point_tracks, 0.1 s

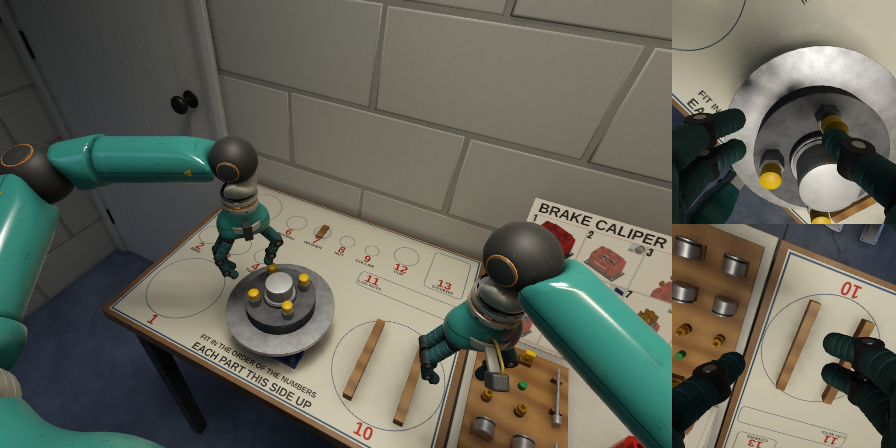R 173 207 524, -5 74 67, -100 -7 1, 52, tips 0 -35 146, 12 34 146, -12 34 147. L -166 76 717, -5 74 67, 92 -23 32, 51, tips 0 35 145, 12 -34 147, -12 -34 146. Base. Camera 710, 5 -74 -67
0: (484.1, 321.4, 0.444)
1: (482.5, 371.2, 0.524)
2: (431.6, 367.2, 0.525)
3: (0.000, -0.035, 0.146)
4: (0.012, 0.034, 0.146)
5: (-0.012, 0.034, 0.147)
10: (241.9, 215.7, 0.636)
11: (267.4, 257.4, 0.728)
12: (230.9, 267.1, 0.706)
13: (0.000, 0.035, 0.145)
14: (0.012, -0.034, 0.147)
15: (-0.012, -0.034, 0.146)
base: (0.000, 0.000, 0.000)

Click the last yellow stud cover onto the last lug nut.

0: (484.0, 321.2, 0.444)
1: (482.6, 371.0, 0.524)
2: (431.4, 367.1, 0.524)
4: (0.012, 0.035, 0.146)
10: (242.5, 218.6, 0.640)
11: (268.1, 259.8, 0.732)
12: (231.4, 269.6, 0.709)
